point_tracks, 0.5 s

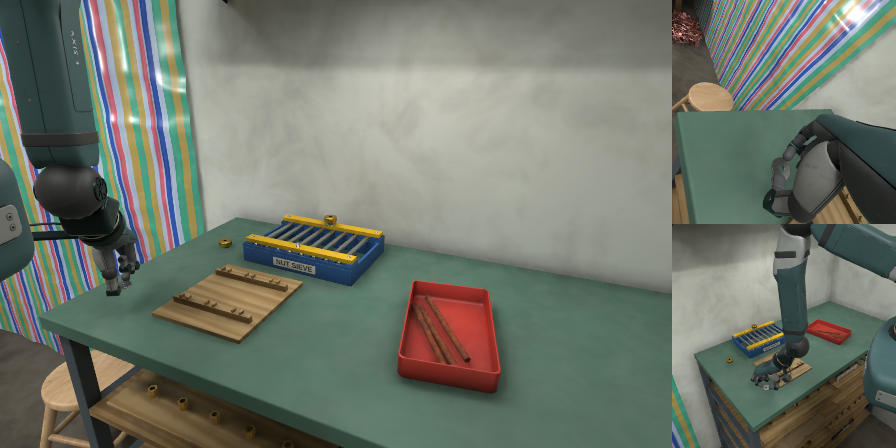R -363 109 707, 3 93 36, -12 -36 93, 12, tips 17 27 107, 18 65 108, 6 45 64. Base. Camera 393, 0 -93 -36
0: (108.0, 221.4, 0.663)
1: (120.4, 291.3, 0.692)
2: (127.1, 281.8, 0.722)
3: (0.017, 0.027, 0.107)
4: (0.018, 0.065, 0.108)
5: (0.006, 0.045, 0.064)
base: (0.000, 0.000, 0.000)

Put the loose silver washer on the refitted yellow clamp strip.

0: (137.8, 179.7, 0.664)
1: (149.2, 250.0, 0.698)
2: (154.0, 245.2, 0.716)
3: (0.017, 0.029, 0.105)
4: (0.019, 0.059, 0.106)
5: (0.006, 0.044, 0.065)
